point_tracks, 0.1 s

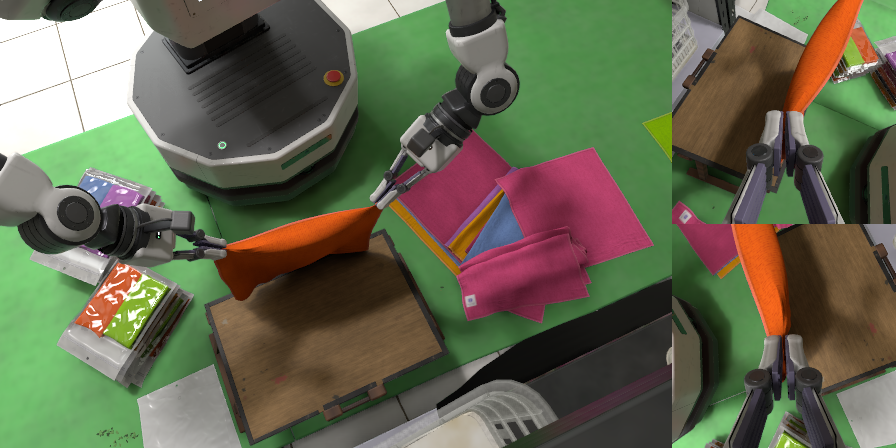R -182 37 719, 61 19 77, 6 96 -28, 2. L 72 -41 743, -60 68 43, -68 -71 18, 2. Camera 1166, -4 -40 -92
0: (138.7, 234.0, 0.627)
1: (213.1, 240.6, 0.722)
2: (212.9, 255.2, 0.716)
10: (435.6, 137.2, 0.692)
11: (377.2, 191.1, 0.745)
12: (387.1, 201.0, 0.741)

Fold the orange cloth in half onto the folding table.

0: (149.0, 254.1, 0.639)
1: (221.3, 263.9, 0.732)
2: (220.3, 276.9, 0.725)
10: (439.1, 159.3, 0.700)
11: (383.5, 213.3, 0.754)
12: (392.8, 222.1, 0.750)
